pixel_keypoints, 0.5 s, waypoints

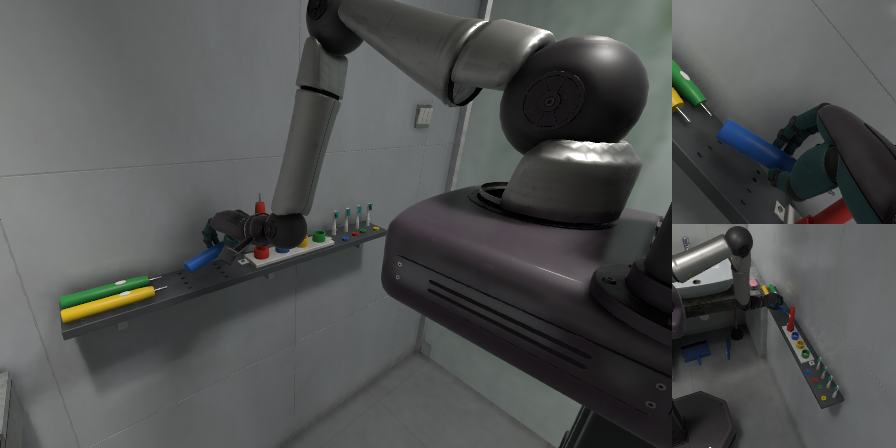R -269 55 729, -43 58 69, -70 -70 14, 21, tips 15 29 124, 24 65 126, 6 65 125, -10 42 56, -22 42 51. Base. Camera 415, 6 -93 -37

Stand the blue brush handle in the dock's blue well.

R432500473411528491402519468t502524491i498487495m499491495r500500500l501500501 B500500500
